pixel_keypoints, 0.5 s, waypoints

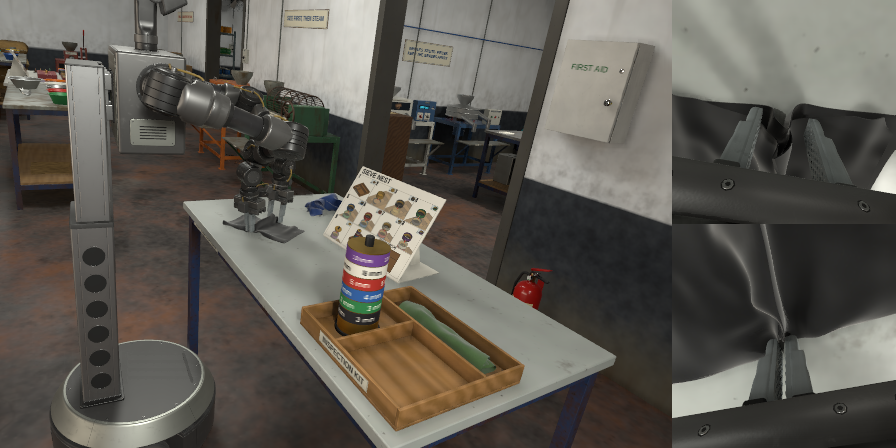R -314 15 1730, -7 90 42, 85 27 -46, 5. L -237 -25 1851, -18 95 25, 84 28 -46, 42. Base. Camera 654, 12 -93 -34

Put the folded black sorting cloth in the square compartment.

R413459500410502501417507498 L443448502444495503433490500 B500500500
